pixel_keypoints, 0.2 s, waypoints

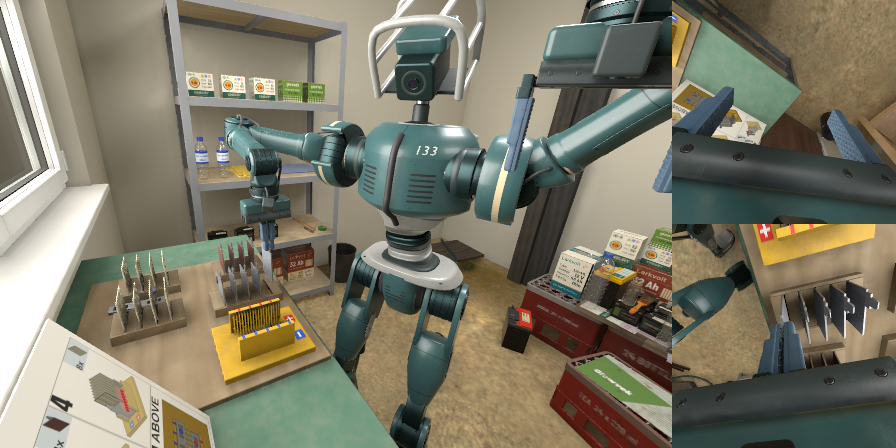R -171 53 759, -2 93 37, -86 17 -47, 2. L 243 -55 296, -5 93 36, 80 25 -54, 110. Base. Camera 1350, 5 -93 -36

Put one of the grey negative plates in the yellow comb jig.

R434461420439533423434535427 L792204498 B500500500
